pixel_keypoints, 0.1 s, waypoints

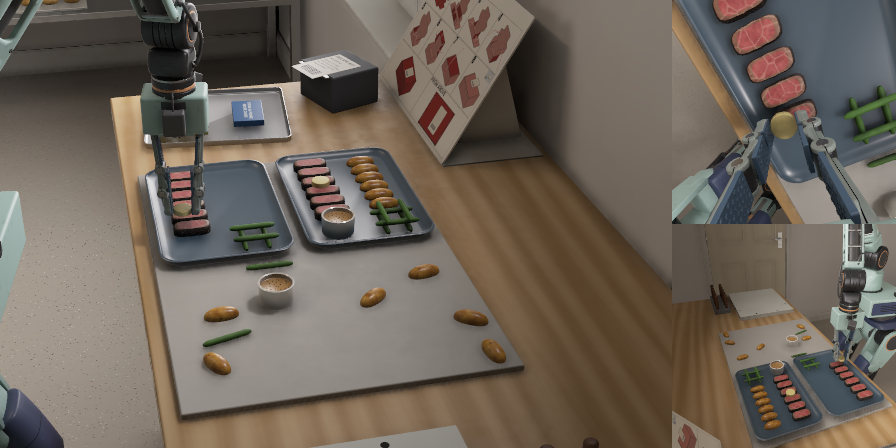R -237 -38 1723, 0 87 49, 100 -3 6, 28. Base. Camera 894, 0 -87 -50

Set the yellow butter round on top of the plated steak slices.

R342329533332433533360432533 B500500500
